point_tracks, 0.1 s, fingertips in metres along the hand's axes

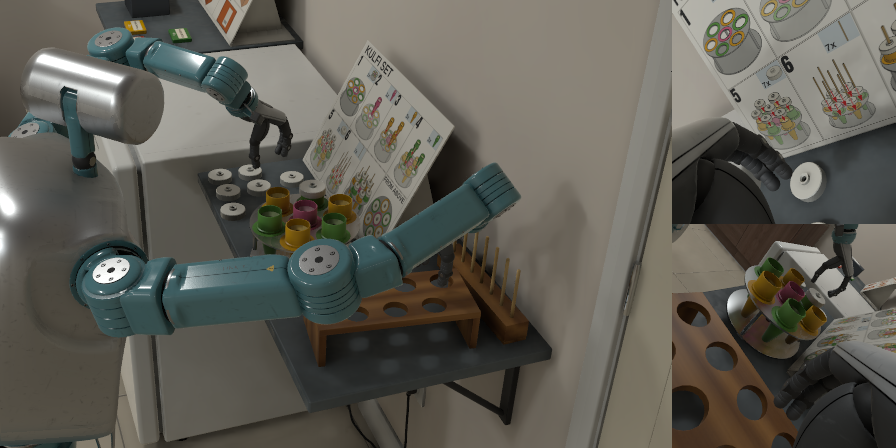R 155 73 1627, -3 85 53, -50 -47 72, 48, tips 15 15 124, 21 78 125, 4 78 125. L -135 -138 2024, -3 85 53, -65 38 -66, 59, tips 15 -10 124, 21 -84 125, 4 -84 125. Base. Camera 1055, 3 -85 -53
0: (435.9, 204.8, 1.563)
1: (441.7, 278.3, 1.602)
2: (417.9, 257.3, 1.651)
3 thumb: (0.015, 0.015, 0.124)
4 index: (0.021, 0.078, 0.125)
5 middle: (0.004, 0.078, 0.125)
10: (268.4, 101.1, 1.960)
11: (254.9, 161.7, 1.997)
12: (281.8, 148.5, 2.050)
13 thumb: (0.015, -0.010, 0.124)
14 index: (0.021, -0.084, 0.125)
15 middle: (0.004, -0.084, 0.125)
base: (0.000, 0.000, 0.000)

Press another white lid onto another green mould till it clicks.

0: (435.8, 204.6, 1.563)
1: (441.5, 278.1, 1.603)
2: (417.8, 257.1, 1.652)
3 thumb: (0.015, 0.014, 0.124)
4 index: (0.021, 0.077, 0.125)
10: (256.8, 102.1, 2.009)
11: (244.5, 161.3, 2.047)
12: (270.3, 148.0, 2.100)
13 thumb: (0.015, -0.009, 0.124)
15 middle: (0.005, -0.084, 0.125)
